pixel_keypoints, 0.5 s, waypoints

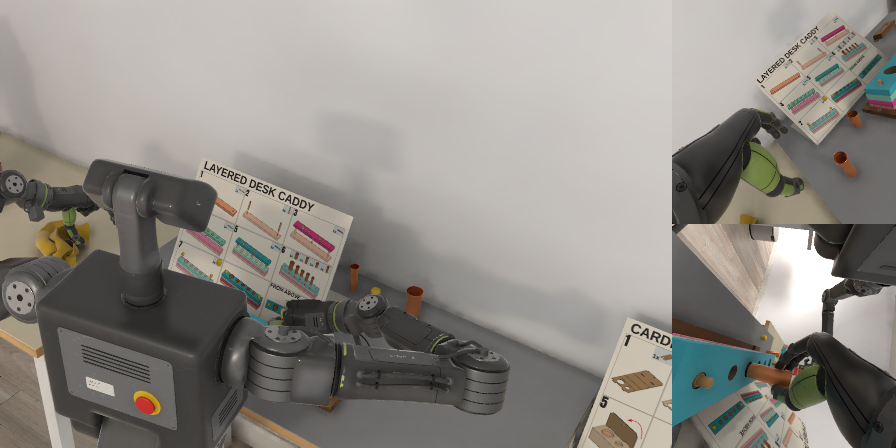R -95 200 1755, -39 -1 92, -91 15 -38, 20, tips 15 29 124, 24 64 126, 6 66 125, -10 43 56, -22 42 51. L -529 11 1920, 27 69 66, -80 55 -25, 70, tips 15 -5 124, 24 -89 125, 6 -90 125, -10 -40 66, -21 -39 59. Base. Camera 1300, 4 -82 -57

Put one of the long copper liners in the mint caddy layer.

R473662503457650501446653505t501509498i499493498m500497499r500500501l500500500 L236448500244524500280488500t500501500i500500500m500500500r500499500l500500500 B500500500
